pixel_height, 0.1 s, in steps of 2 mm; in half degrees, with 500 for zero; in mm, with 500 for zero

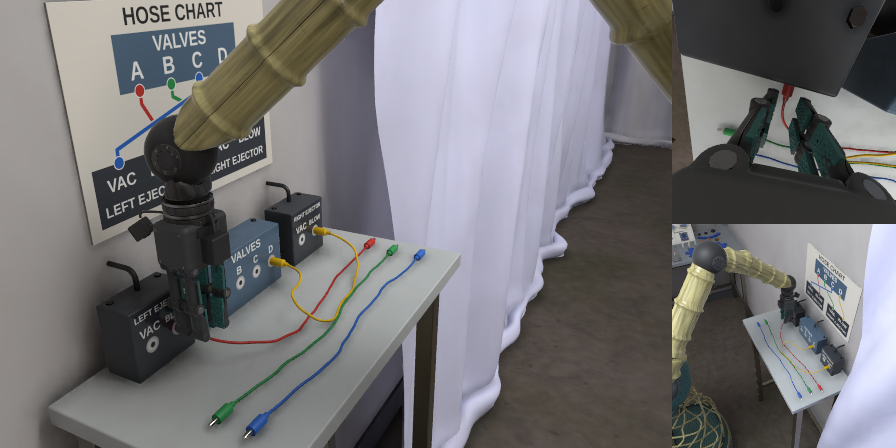R -190 414 681, 0 100 -2, 50 1 87, 26. Camera 1384, -1 38 92, 100 2 0

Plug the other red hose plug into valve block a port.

R222299493500513500506
